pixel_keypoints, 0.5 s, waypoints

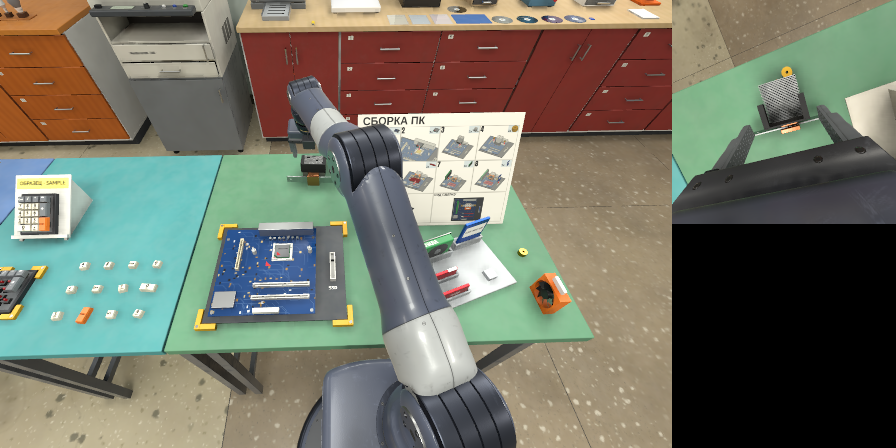R -70 -211 902, 1 38 92, 100 3 -2, 93. Base. Head 0 52. Camera 688, 0 -61 -79

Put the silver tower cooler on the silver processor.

R474375571459411562494412562 B500500500
